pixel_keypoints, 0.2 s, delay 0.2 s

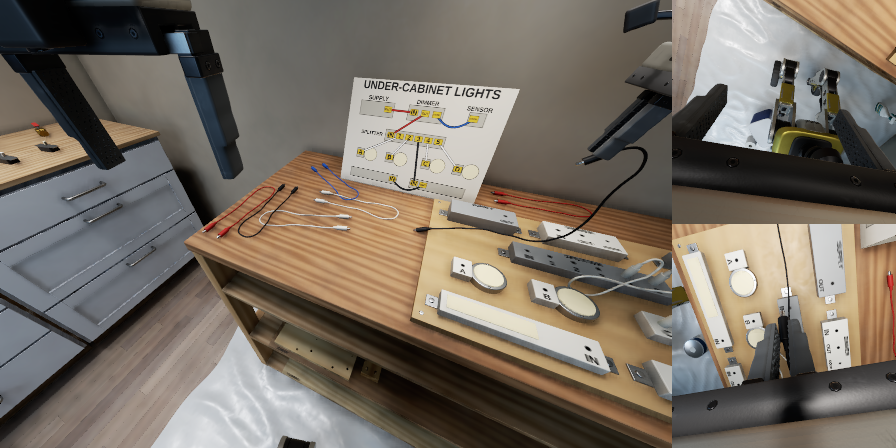R 404 -114 336, -20 68 70, 39 -60 70, 11. L -149 -58 196, 0 75 66, 99 10 -11, 110. Base. Head 8 41. Camera 399, 0 -75 -66

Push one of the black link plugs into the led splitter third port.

R821375720790488624784478597 L214107500 B500500500
